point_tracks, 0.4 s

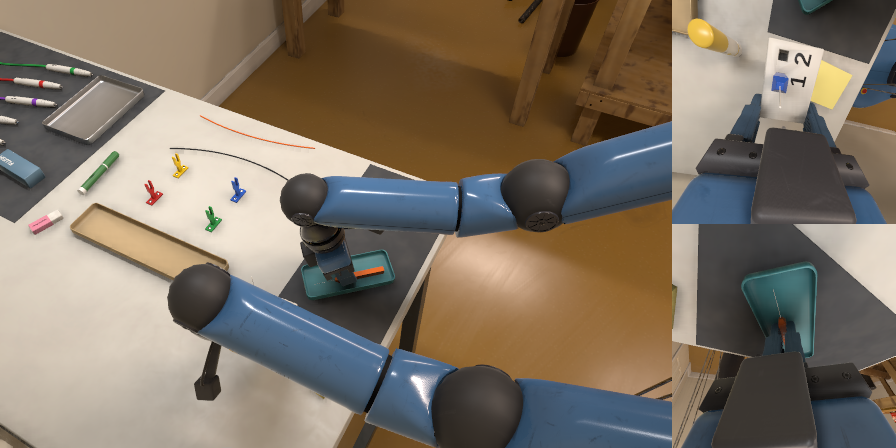R 18 89 966, 28 55 79, -22 -76 61, 9. L -119 175 814, 14 41 90, 91 30 -28, 59. Camera 1683, -3 -62 -78
0: (325.5, 236.9, 0.872)
1: (347.1, 279.8, 0.957)
2: (343.3, 266.6, 0.975)
10: (230.1, 320.1, 0.706)
11: (278.7, 350.5, 0.803)
12: (232.4, 331.1, 0.825)

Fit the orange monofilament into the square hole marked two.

0: (325.4, 230.0, 0.859)
1: (346.6, 273.0, 0.946)
2: (343.7, 263.8, 0.958)
10: (235.2, 314.0, 0.709)
11: (280.3, 344.0, 0.807)
12: (239.9, 326.9, 0.827)
